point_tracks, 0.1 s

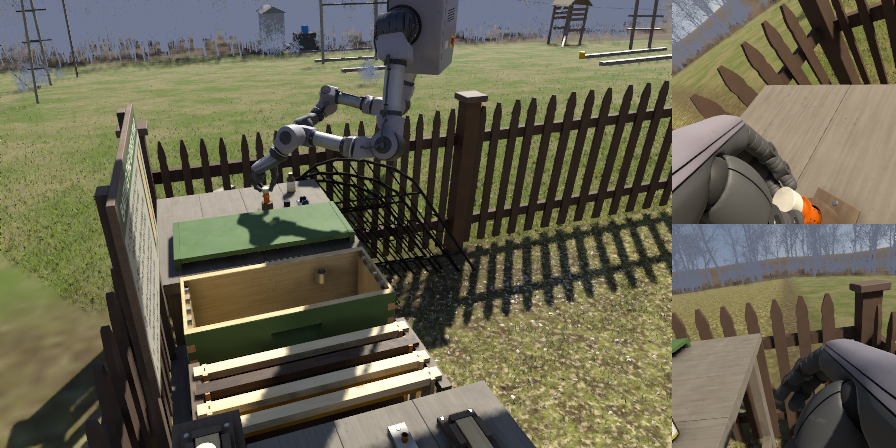R -149 -352 2071, -7 96 -29, -99 -9 -5, 48, tips 15 15 124, 23 79 125, 5 78 125, -11 40 66, -27 37 60. L -244 -127 1718, 1 89 46, 98 9 -19, 17, tips 15 -31 124, 22 -63 125, 5 -65 125, -11 -40 63, -27 -38 56. Base. Camera 783, -1 -88 -47
0: (302.2, 114.2, 2.106)
1: (307.8, 140.3, 2.073)
2: (291.6, 138.8, 2.070)
3: (0.015, 0.015, 0.124)
4: (0.023, 0.079, 0.125)
5: (0.005, 0.078, 0.125)
6: (-0.011, 0.040, 0.066)
7: (-0.027, 0.037, 0.060)
10: (262.5, 154.0, 1.663)
11: (270.2, 187.0, 1.715)
12: (260.1, 186.2, 1.722)
13: (0.015, -0.031, 0.124)
14: (0.022, -0.063, 0.125)
15: (0.005, -0.065, 0.125)
16: (-0.011, -0.040, 0.063)
17: (-0.027, -0.038, 0.056)
base: (0.000, 0.000, 0.000)

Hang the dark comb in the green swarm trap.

0: (302.2, 114.2, 2.106)
1: (307.8, 140.4, 2.073)
2: (291.6, 138.8, 2.070)
5: (0.005, 0.079, 0.125)
10: (262.3, 152.0, 1.660)
11: (268.0, 185.0, 1.713)
12: (261.9, 184.5, 1.717)
13: (0.018, -0.058, 0.114)
14: (0.021, -0.048, 0.120)
15: (0.005, -0.051, 0.119)
16: (-0.011, -0.040, 0.060)
17: (-0.027, -0.038, 0.055)
